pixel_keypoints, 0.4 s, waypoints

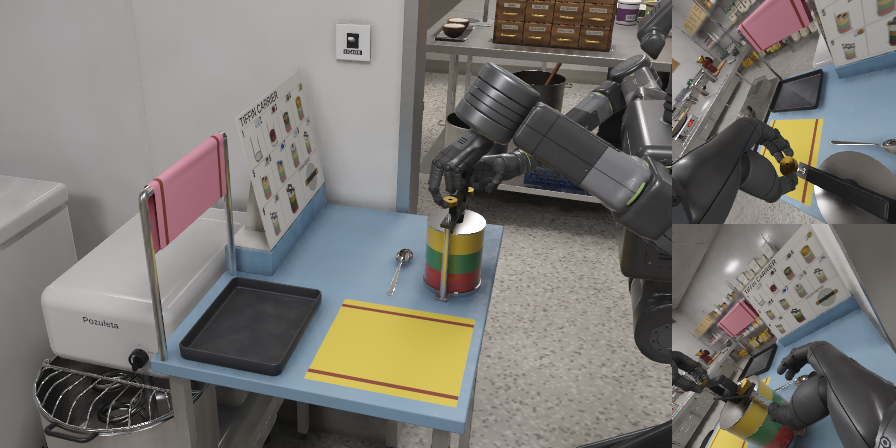R 316 -87 1620, -40 59 -70, -91 -19 37, 40, tips 15 20 124, 24 75 125, 6 74 125, -10 41 66, -21 39 59. L 221 -50 1405, 0 90 43, 92 -17 36, 20, tips 14 -27 125, 24 -62 125, 6 -62 126, -10 -43 56, -22 -41 51. Base. Camera 1642, 0 -89 -45

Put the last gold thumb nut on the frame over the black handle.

R652399500654444499625438501t500500500i500500500m500500500r500500500l500500500 L615386506616471503605474507t500491498i499504499m500505498r500501500l500500500 B500500500
